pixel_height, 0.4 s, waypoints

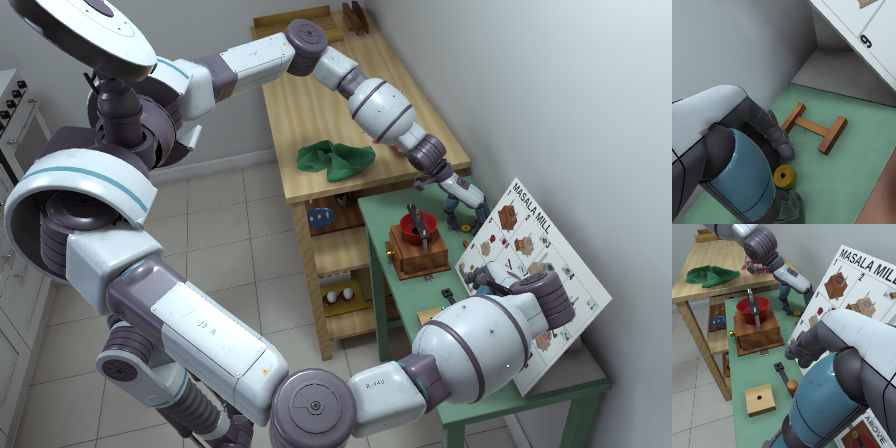R 177 919 826, -53 82 20, 36 0 93, 119, tips 21 -14 152, 30 130 154, 6 130 154. L 256 1091 1276, 0 100 0, -94 0 33, 37, tips 20 -29 153, 33 -87 154, 9 -87 154. Base. Camera 1111, -7 63 77, 99 11 0

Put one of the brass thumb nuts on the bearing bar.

R466303192t500500500i500500500m500500500 L464226020500499500477t501488500i500513500m500510500 B500500500
